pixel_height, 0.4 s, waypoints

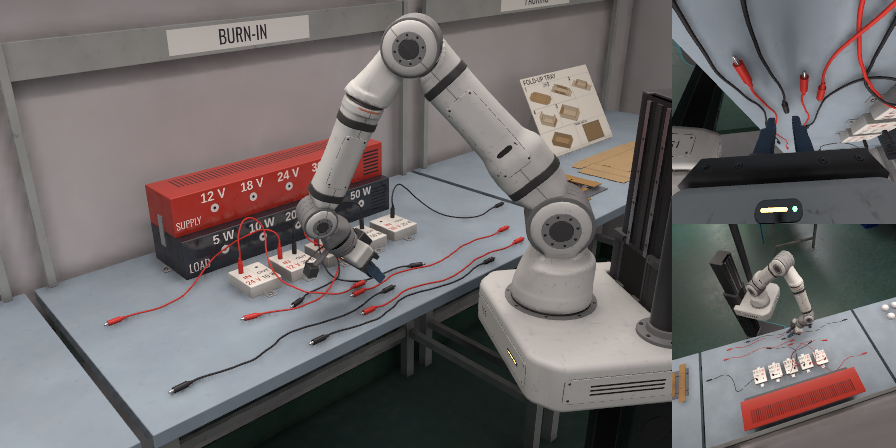R 60 648 1247, 51 77 37, -58 -1 81, 23. Base. Camera 708, -1 39 92, 100 4 0

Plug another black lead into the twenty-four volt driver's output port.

R386285015500490500500 B500500500
